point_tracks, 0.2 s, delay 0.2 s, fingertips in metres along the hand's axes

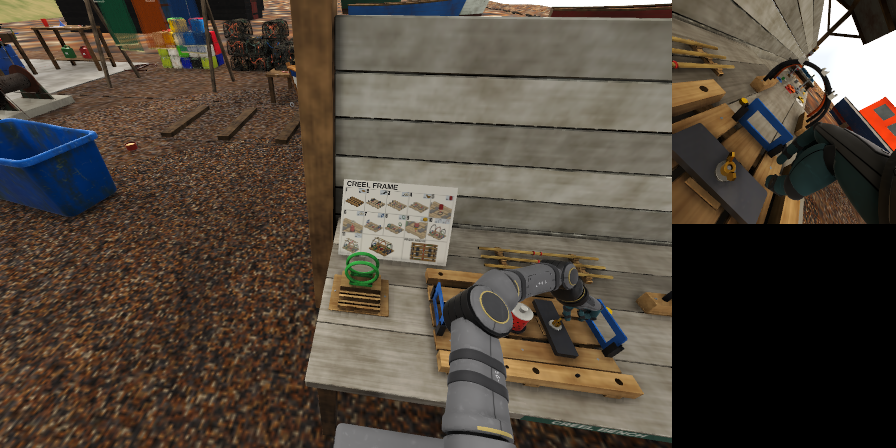R 647 254 743, 14 78 61, 98 -1 -22, 9, tips 13 24 104, 13 55 106, 5 36 62. Base. Camera 815, 0 -76 -65
0: (593.1, 288.8, 0.670)
1: (567.8, 316.6, 0.746)
2: (580.4, 317.3, 0.739)
3 thumb: (0.013, 0.024, 0.104)
4 index: (0.013, 0.055, 0.106)
5 middle: (0.005, 0.036, 0.062)
base: (0.000, 0.000, 0.000)

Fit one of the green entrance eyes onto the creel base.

0: (593.0, 288.8, 0.669)
1: (567.6, 316.6, 0.745)
2: (580.4, 317.3, 0.738)
3 thumb: (0.013, 0.024, 0.105)
4 index: (0.013, 0.056, 0.106)
base: (-0.017, 0.055, 0.003)
